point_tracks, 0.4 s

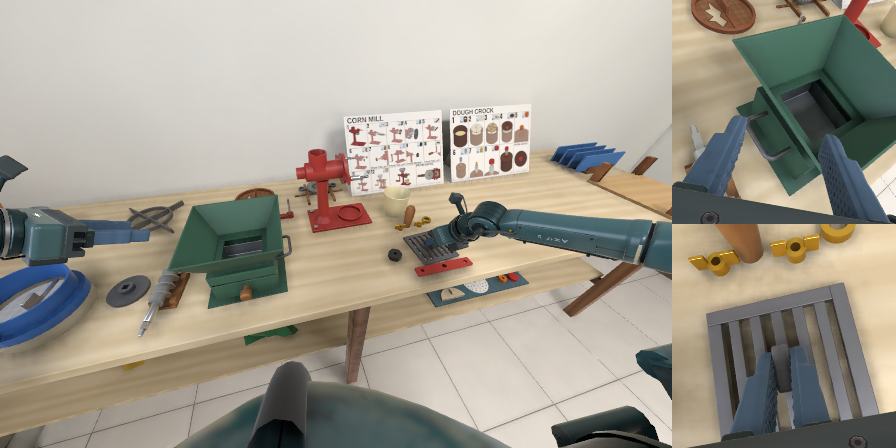R 289 53 675, -17 30 94, 95 -21 24, 12. L -374 13 409, 42 1 91, 88 23 -41, 56. Base. Head -10 40. Camera 500, 0 -77 -64
0: (458.3, 229.6, 0.562)
1: (426.6, 241.8, 0.671)
2: (435.5, 239.4, 0.679)
10: (18.0, 231.6, 0.300)
11: (141.1, 235.3, 0.393)
12: (119.9, 225.2, 0.424)
base: (0.000, 0.000, 0.000)
head: (-0.173, 0.699)

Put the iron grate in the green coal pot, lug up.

0: (460.0, 215.8, 0.522)
1: (426.9, 228.6, 0.633)
2: (432.9, 227.1, 0.638)
10: (18.0, 231.5, 0.300)
11: (141.0, 235.3, 0.393)
12: (119.9, 225.2, 0.424)
